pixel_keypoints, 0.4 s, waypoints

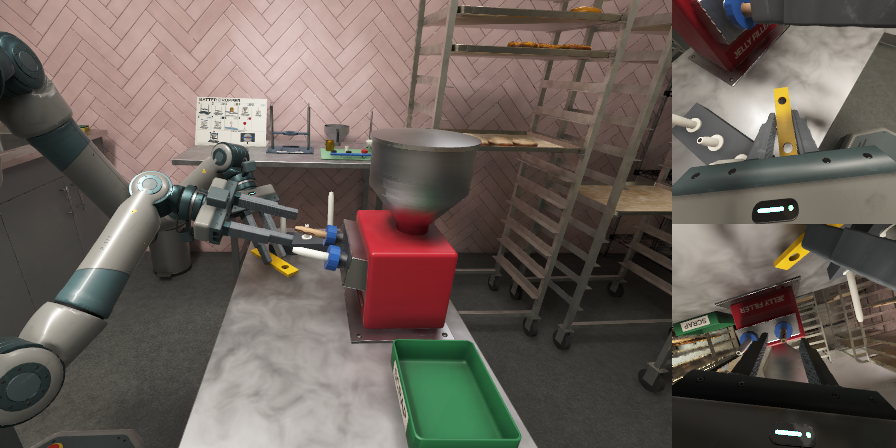R -93 5 710, 96 23 17, 6 -74 67, 59. L -145 74 831, 42 90 -11, -71 26 -65, 29. Base. Camera 440, 4 -91 -40

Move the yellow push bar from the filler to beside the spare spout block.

R425493514482537514485492513 L418486506435556518442552495 B500500500
